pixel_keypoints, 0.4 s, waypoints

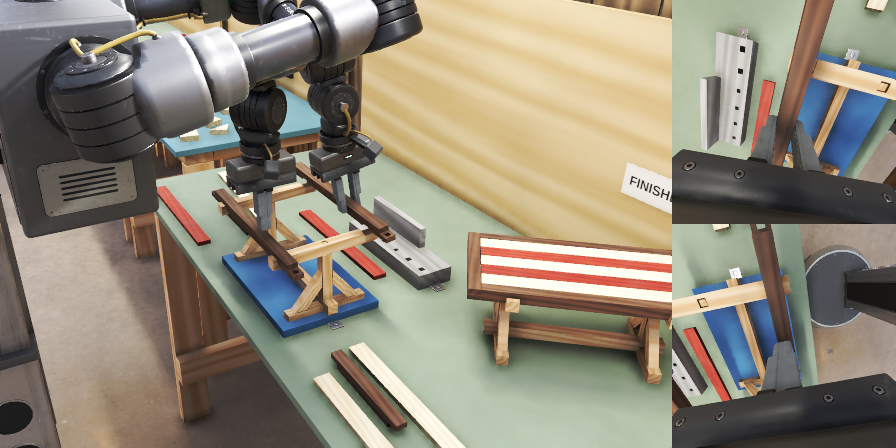R -127 -4 1162, -1 89 46, -85 23 -47, 0. L 24 -39 1240, 14 84 53, -86 37 -36, 20. Base. Camera 714, 1 -89 -46

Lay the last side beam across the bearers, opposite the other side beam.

R424402501 L500385500506473504514467498 B500500500
